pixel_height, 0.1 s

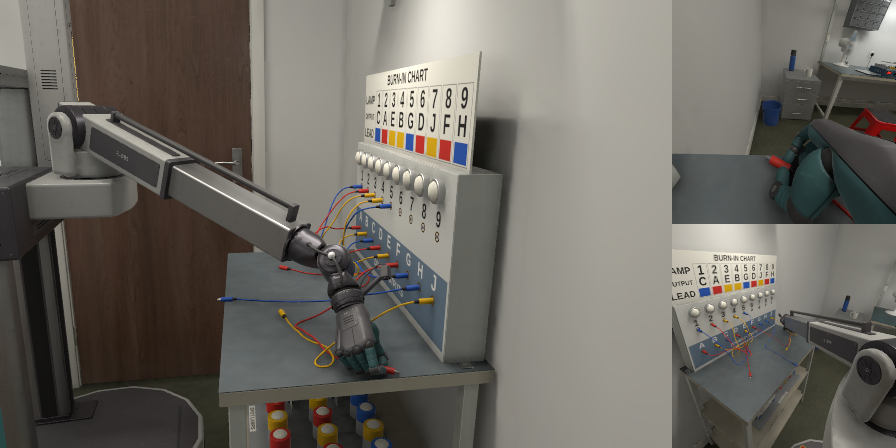R 99 474 808, 49 86 -10, -19 -1 -98, 0, tips 19 38 103, 20 58 102, 7 32 72, -8 28 65, -17 31 57. Base. Camera 469, 1 23 97, 100 -2 0

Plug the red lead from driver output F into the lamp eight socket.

R384372000500500500500t499508496i501492496m500500499r500500498l500500500 B500500500
